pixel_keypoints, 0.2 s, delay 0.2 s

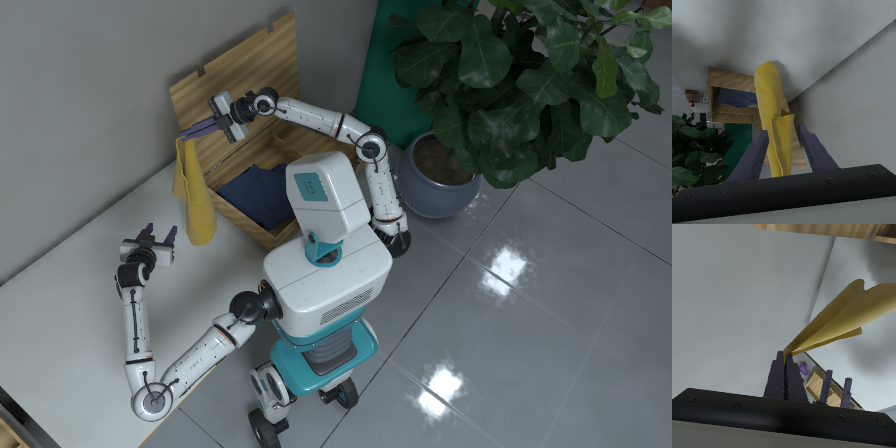R -418 -246 1513, -91 30 30, 41 81 42, 3. L -497 16 1560, -1 -42 91, -99 -12 -7, 56. Base. Camera 2528, 13 -56 -82

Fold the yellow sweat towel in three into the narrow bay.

R384343498346359500348366497 L322528504317500503344501505 B500500500
